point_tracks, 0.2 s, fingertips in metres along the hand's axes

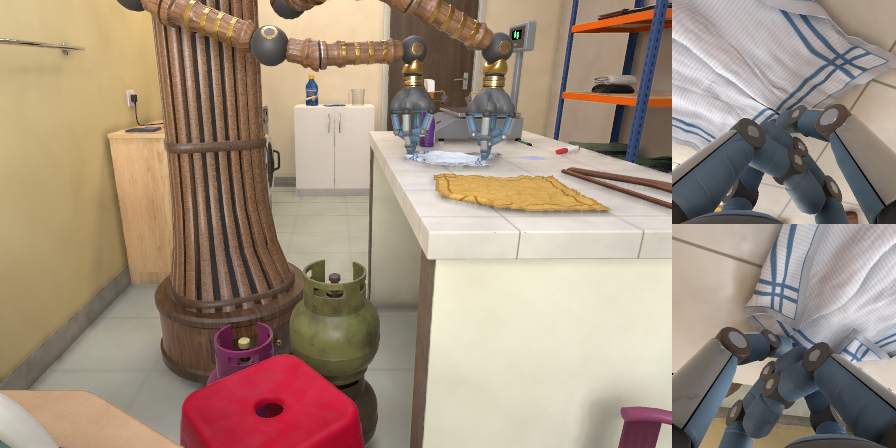R 232 -233 1405, 2 97 23, -45 22 -87, 0, tips 0 -3 173, -26 0 110, 0 11 179, 17 0 142. L 431 -204 1318, -3 97 26, 45 -22 87, 0, tips 0 3 174, -26 0 110, 0 -11 179, 17 0 142. Camera 1072, 0 -95 -31
0: (411.4, 106.9, 1.377)
1: (411.7, 147.0, 1.414)
2: (409.7, 147.5, 1.396)
3 thumb: (0.000, -0.003, 0.173)
4 index: (-0.026, 0.000, 0.110)
5 middle: (0.000, 0.011, 0.179)
6 ring: (0.017, 0.000, 0.142)
10: (489.6, 109.0, 1.287)
11: (485.3, 151.7, 1.326)
12: (484.2, 152.3, 1.309)
13 thumb: (0.000, 0.003, 0.174)
14 index: (-0.026, 0.000, 0.110)
15 middle: (0.000, -0.011, 0.179)
16 ring: (0.017, 0.000, 0.142)

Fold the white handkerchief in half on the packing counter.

0: (411.4, 110.1, 1.380)
1: (411.7, 150.0, 1.417)
2: (409.7, 150.5, 1.399)
3 thumb: (0.000, 0.001, 0.171)
4 index: (-0.026, 0.000, 0.113)
5 middle: (0.000, 0.003, 0.173)
6 ring: (0.023, 0.000, 0.134)
10: (489.3, 112.5, 1.290)
11: (485.1, 155.0, 1.330)
12: (484.0, 155.6, 1.312)
13 thumb: (0.000, 0.000, 0.172)
14 index: (-0.025, 0.000, 0.113)
15 middle: (0.000, -0.003, 0.174)
16 ring: (0.023, 0.000, 0.134)
